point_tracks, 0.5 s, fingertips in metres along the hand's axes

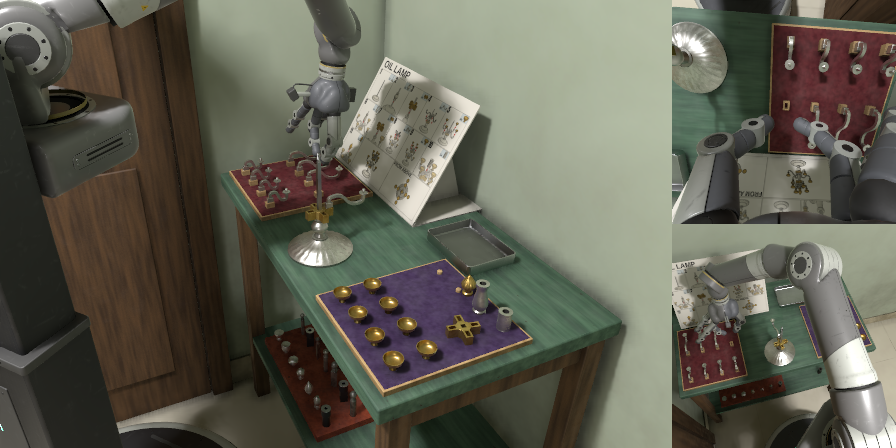R -35 -170 1418, -14 88 44, -43 -46 78, 26, tips 0 -26 176, 30 125 157, 0 23 178, -30 125 157. Base. Camera 712, -1 -86 -51
0: (327.0, 100.3, 1.364)
1: (324.2, 153.9, 1.400)
2: (316.2, 146.8, 1.435)
3 thumb: (0.000, -0.026, 0.176)
4 index: (0.030, 0.125, 0.157)
5 middle: (0.000, 0.023, 0.178)
6 ring: (-0.030, 0.125, 0.157)
base: (0.000, 0.000, 0.000)

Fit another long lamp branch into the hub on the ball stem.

0: (320.6, 107.3, 1.438)
1: (317.5, 158.1, 1.474)
2: (310.2, 151.1, 1.509)
4 index: (0.030, 0.124, 0.157)
